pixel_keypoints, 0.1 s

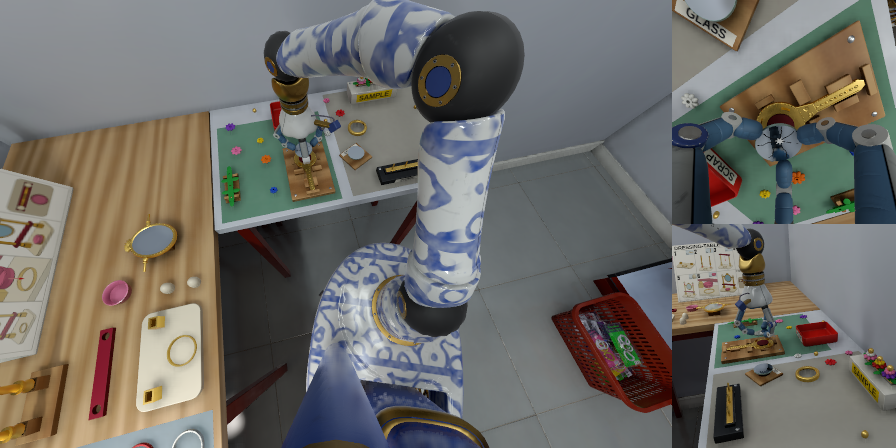R -87 -198 660, 1 40 92, -73 63 -26, 41, tips 0 -32 133, 20 12 132, -27 16 132. Camera 579, 0 -39 -92

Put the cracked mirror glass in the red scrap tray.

R460338496474384494461397501t500503499i497498498m503498498
